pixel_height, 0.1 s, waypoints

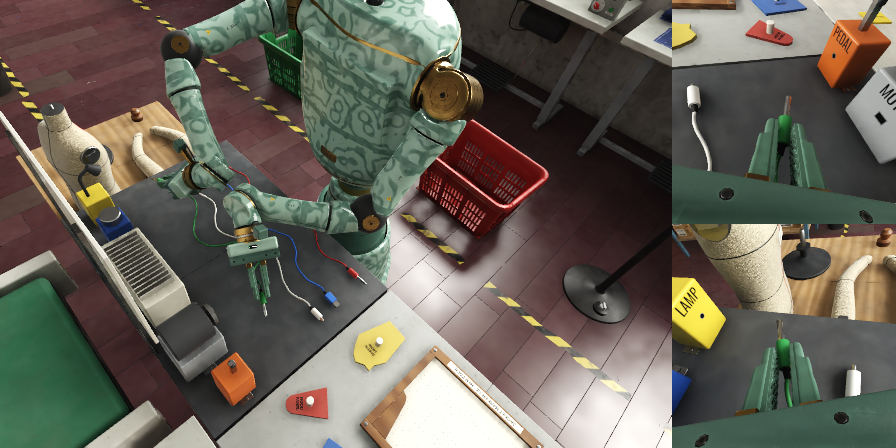R -378 861 782, -76 56 32, 39 0 92, 13. L -88 864 463, 25 54 -80, -96 2 -29, 12. Base. Camera 922, 7 79 61, 100 -9 0

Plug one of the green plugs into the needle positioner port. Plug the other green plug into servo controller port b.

R163186064500462500487 L242277061501537501488 B500500500
